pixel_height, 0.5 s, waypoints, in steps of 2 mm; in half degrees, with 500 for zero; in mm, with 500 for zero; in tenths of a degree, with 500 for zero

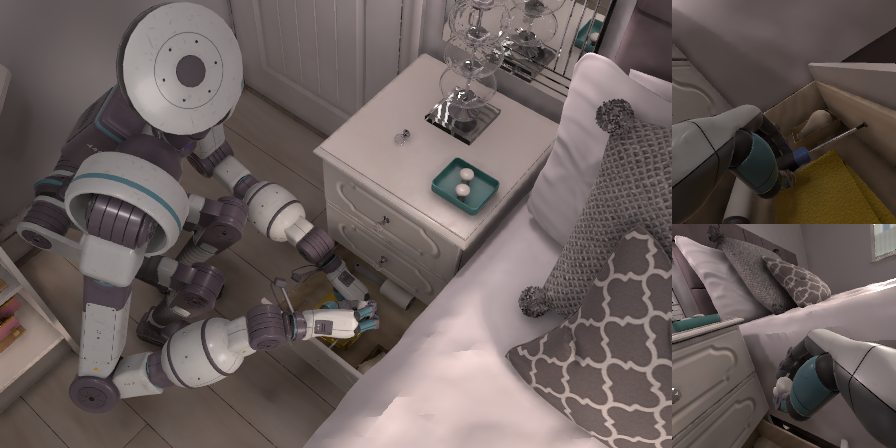R 23 1486 782, 52 60 60, 84 -26 -47, 22, tips 22 37 153, 34 78 154, 9 80 154. L 16 1826 940, 20 97 -17, -76 26 60, 25, tips 21 -34 153, 33 -78 154, 10 -80 154. Base. Camera 2018, -2 82 57, 100 3 0

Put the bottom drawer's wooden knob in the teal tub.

R382289292491495503485t502526491i498488496m500485494 L357314096500501500485t505461485i498517494m498517493 B500500500
